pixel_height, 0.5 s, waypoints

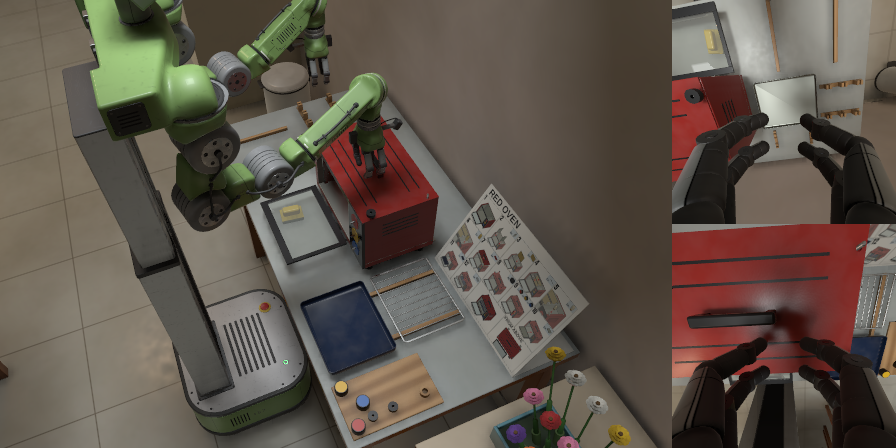R 39 1126 1134, 0 100 0, 35 0 -94, 35, tips 19 -26 147, 18 25 147, -18 25 147, -18 -25 147. L -104 1104 1510, 1 100 0, -21 0 98, 34, tips 19 25 146, 18 -25 147, -18 -25 146, -18 25 146. Base. Camera 1442, -3 77 64, 100 5 0

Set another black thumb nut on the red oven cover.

R389219294499569500499t500499500i500500500m500500500r500501500 L317076338500500500501t500501500i500500500m500499500r500501500 B500500500
